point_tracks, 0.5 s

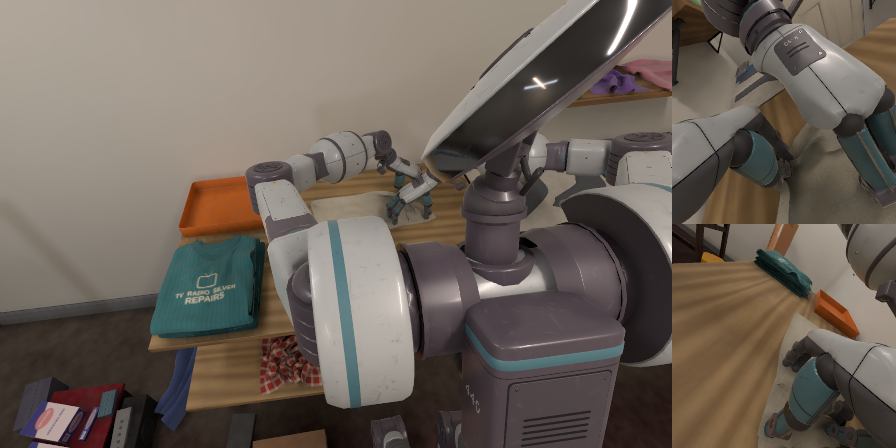R 261 -25 1217, 5 70 71, -99 11 -4, 94, tips 21 1 154, 30 115 155, 6 115 155. L 263 -109 1292, 7 70 71, -99 13 -3, 0, tips 22 -49 153, 30 -66 155, 7 -61 153. Base. Camera 1660, -6 -71 -71
0: (413.1, 189.6, 1.131)
1: (425.2, 214.0, 1.219)
2: (393.4, 217.6, 1.214)
3: (0.021, 0.001, 0.154)
4: (0.030, 0.115, 0.155)
5: (0.006, 0.115, 0.155)
10: (408.0, 167.6, 1.207)
11: (402.8, 194.2, 1.292)
12: (408.1, 193.5, 1.292)
13: (0.022, -0.049, 0.153)
14: (0.030, -0.066, 0.155)
15: (0.007, -0.061, 0.153)
base: (0.000, 0.000, 0.000)

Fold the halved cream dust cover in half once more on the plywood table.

0: (413.0, 190.4, 1.135)
1: (421.9, 215.2, 1.222)
2: (396.4, 218.1, 1.218)
3: (0.022, 0.014, 0.155)
4: (0.030, 0.106, 0.156)
5: (0.006, 0.110, 0.155)
13: (0.026, -0.084, 0.135)
14: (0.028, -0.039, 0.142)
15: (0.007, -0.052, 0.147)
